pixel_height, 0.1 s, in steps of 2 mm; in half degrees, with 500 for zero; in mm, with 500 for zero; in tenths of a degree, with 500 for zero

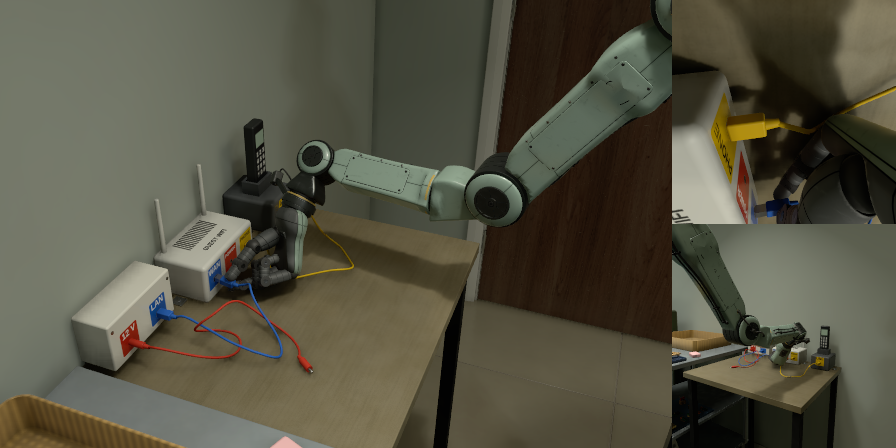R -184 787 1068, -83 20 -53, 36 91 -22, 0, tips 9 48 147, 21 70 151, 8 54 75, -13 51 67. Base. Camera 1608, 0 53 85, 100 0 0

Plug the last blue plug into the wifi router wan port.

R231276411500501501500t512517494i504475490m499500501r500499500 B500500500
